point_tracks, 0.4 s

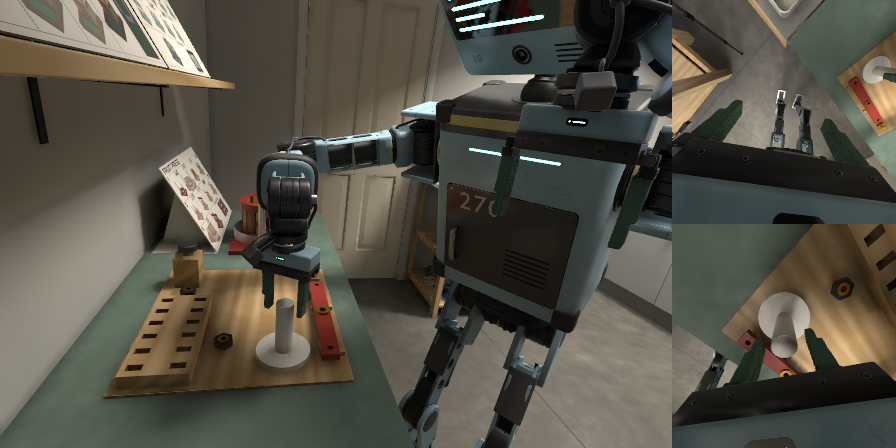R -96 152 662, -8 94 34, -93 -19 30, 56. L 248 -5 403, -8 94 34, -69 -30 66, 110. Base. Camera 494, 8 -94 -34
0: (286.1, 245.4, 0.622)
1: (302.4, 309.6, 0.651)
2: (266.0, 299.0, 0.674)
10: (586.5, 107.8, 0.363)
11: (496.4, 203.4, 0.447)
12: (622.9, 236.6, 0.360)
base: (0.000, 0.000, 0.000)

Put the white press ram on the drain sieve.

0: (285.9, 247.0, 0.623)
1: (302.3, 311.0, 0.652)
2: (266.0, 300.4, 0.676)
10: (586.4, 107.8, 0.363)
11: (496.4, 203.4, 0.447)
12: (622.8, 236.6, 0.361)
